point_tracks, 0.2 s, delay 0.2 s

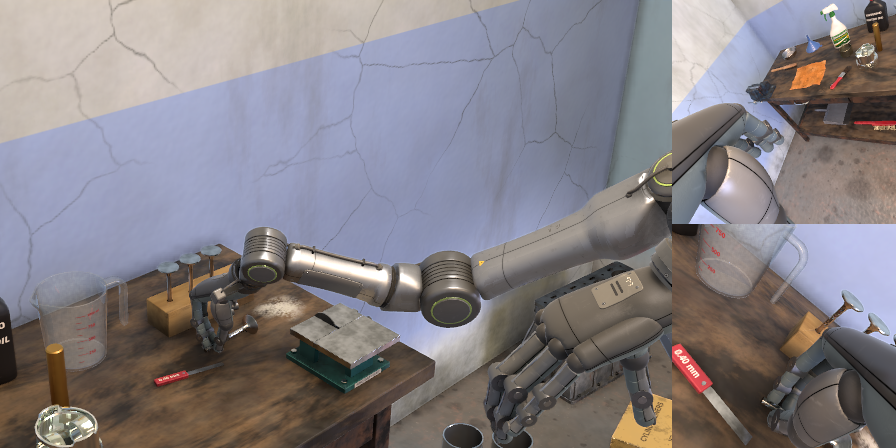R -223 215 1823, -3 89 46, -75 -32 58, 4, tips 18 44 148, 28 65 149, 7 66 149, -12 49 70, -26 48 64. L 220 173 925, -4 89 45, 100 2 3, 114, tips 18 13 147, 25 -124 148, 5 -124 149, -15 -125 145, -33 -123 122. Camera 1057, 4 -89 -46
0: (211.2, 284.2, 1.767)
1: (217.5, 343.0, 1.816)
2: (208.7, 337.9, 1.829)
3: (0.018, 0.044, 0.148)
4: (0.028, 0.065, 0.149)
5: (0.007, 0.066, 0.149)
6: (-0.012, 0.049, 0.070)
7: (-0.026, 0.048, 0.064)
10: (591.2, 299.1, 0.870)
11: (642.9, 410.8, 0.927)
12: (499.7, 408.2, 0.923)
13: (0.018, 0.013, 0.147)
14: (0.025, -0.124, 0.148)
15: (0.005, -0.124, 0.149)
16: (-0.015, -0.125, 0.145)
17: (-0.033, -0.123, 0.122)

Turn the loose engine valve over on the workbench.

0: (204.1, 291.6, 1.761)
1: (215.2, 346.7, 1.819)
2: (207.9, 342.3, 1.831)
3: (0.018, 0.051, 0.146)
4: (0.027, 0.061, 0.148)
5: (0.007, 0.064, 0.148)
7: (-0.025, 0.048, 0.065)
10: (591.3, 299.3, 0.870)
11: (642.9, 411.0, 0.927)
12: (499.7, 408.3, 0.923)
